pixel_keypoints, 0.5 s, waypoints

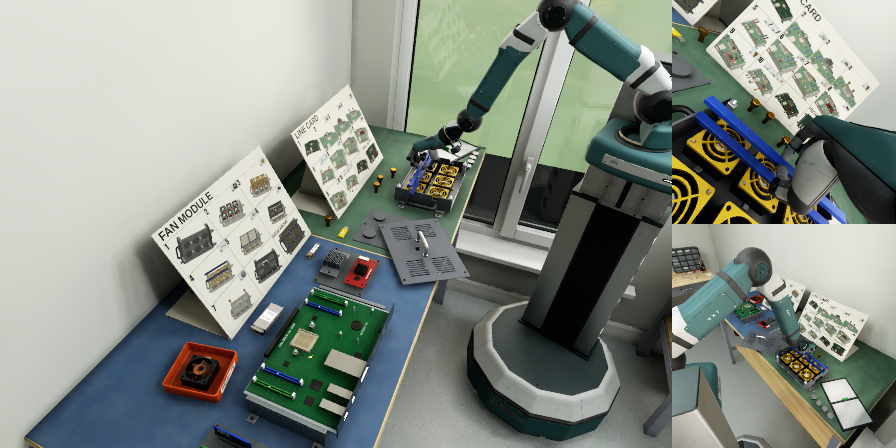R 283 -186 1499, -6 75 65, -91 -31 29, 1, tips 18 34 106, 19 57 108, 7 44 64. Base. Camera 832, 0 -79 -62

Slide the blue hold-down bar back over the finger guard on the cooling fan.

R614379482608426485604424483t500505498i501494497m500501499 B500500500
